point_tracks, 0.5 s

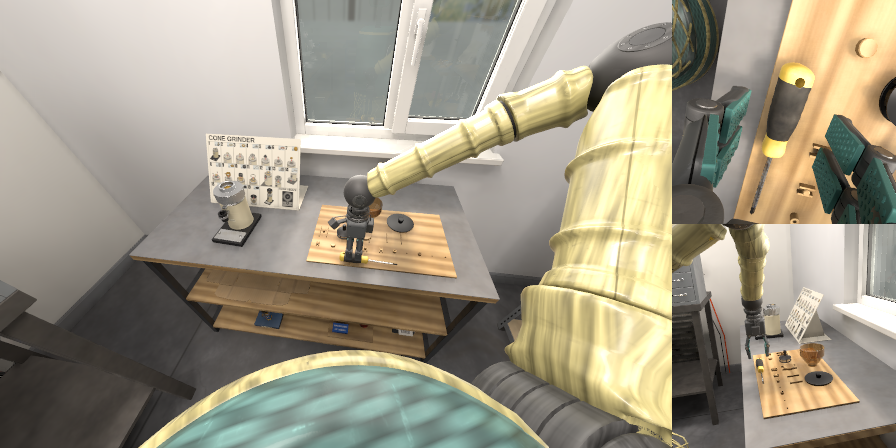R 62 79 749, -1 70 71, 14 -70 70, 63. Camera 666, 0 -71 -70
0: (356.1, 221.0, 0.664)
1: (352.4, 256.5, 0.720)
2: (354.4, 237.2, 0.778)

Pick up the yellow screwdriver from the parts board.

0: (357.4, 229.3, 0.689)
1: (354.0, 260.9, 0.751)
2: (355.3, 245.7, 0.797)
